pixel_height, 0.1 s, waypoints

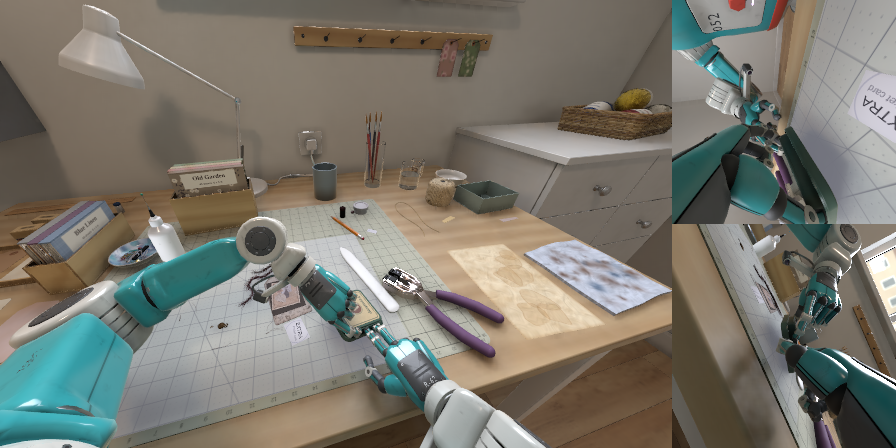R 74 328 147, -4 91 42, -46 -39 80, 17, tips 37 54 56, 16 83 75, 2 79 81, -5 21 46, -12 22 48. L 16 295 206, 52 80 30, -53 3 85, 44, tips 9 8 79, 12 -61 79, 4 -30 41, -6 -28 37, -14 -28 34. Camera 330, 0 55 84, 100 0 0

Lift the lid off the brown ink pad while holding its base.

R389366000498500499496t500500499i499502499m501492502r500499504l501501497 L346311043503500501484t504465498i500525494m500500500r500500500l500501500
